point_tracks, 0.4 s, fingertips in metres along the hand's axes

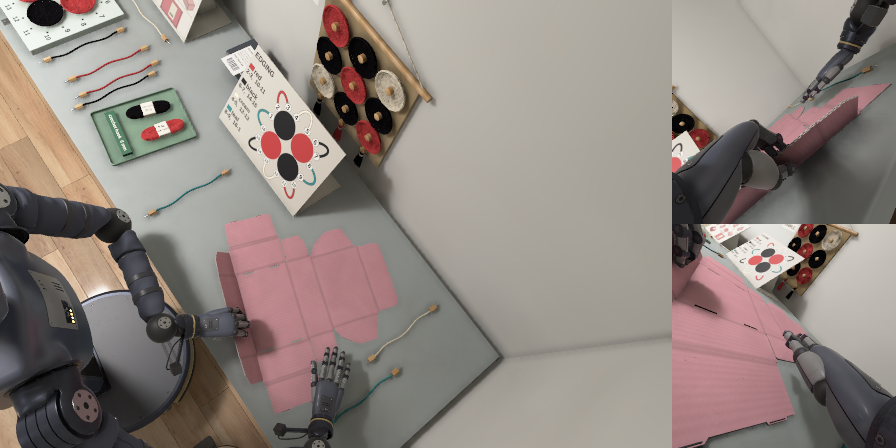R -42 446 1315, -7 -2 100, 30 -95 0, 28, tips 56 104 75, 27 144 97, 4 150 106, -17 145 97, -40 123 85. L -261 296 1286, 38 24 90, -92 22 33, 0, tips 18 -41 124, 25 -54 125, 4 -51 125, -12 -49 122, -28 -50 109. Camera 2169, 17 -33 -93
0: (321.7, 397.1, 1.195)
1: (317.6, 388.4, 1.315)
2: (322.6, 372.2, 1.315)
3 thumb: (0.056, 0.104, 0.075)
4 index: (0.027, 0.144, 0.097)
5 middle: (0.004, 0.150, 0.106)
6 ring: (-0.017, 0.145, 0.097)
7 little: (-0.040, 0.123, 0.085)
10: (214.6, 328.1, 1.178)
11: (237.8, 330.2, 1.289)
12: (243.9, 329.1, 1.282)
13 thumb: (0.018, -0.041, 0.124)
14 index: (0.025, -0.054, 0.125)
15 middle: (0.004, -0.051, 0.125)
16 ring: (-0.012, -0.049, 0.122)
17 little: (-0.028, -0.050, 0.109)

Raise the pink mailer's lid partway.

0: (321.7, 397.1, 1.195)
1: (317.6, 388.4, 1.315)
2: (322.6, 372.3, 1.314)
4 index: (0.027, 0.144, 0.096)
5 middle: (0.004, 0.153, 0.102)
10: (203.0, 321.9, 1.164)
11: (227.9, 324.9, 1.274)
12: (234.0, 323.7, 1.267)
13 thumb: (0.018, -0.071, 0.108)
14 index: (0.020, -0.038, 0.118)
15 middle: (0.005, -0.044, 0.121)
16 ring: (-0.012, -0.044, 0.119)
